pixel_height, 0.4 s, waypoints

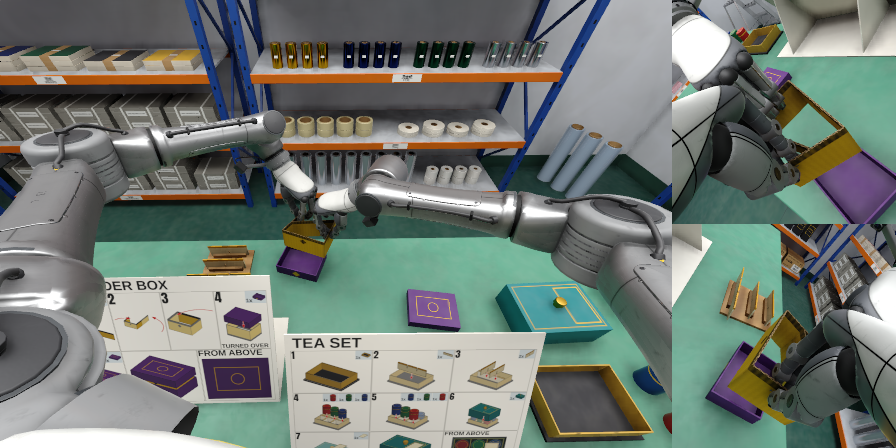R -18 540 487, -5 100 5, -95 -7 31, 0, tips 17 42 134, 25 55 135, 7 55 135, -11 46 60. L -98 538 548, 0 100 0, -85 0 53, 0, tips 17 -43 134, 26 -56 136, 6 -56 136, -11 -46 60. Base. Head 19 46. Camera 709, 0 72 69, 100 0 0

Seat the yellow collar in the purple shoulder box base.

R328232169500500500500t496519492i498491497m499494497r500500501 L299215172500500500500t498480492i498509496m500509496r500500500 B507490542 E500500
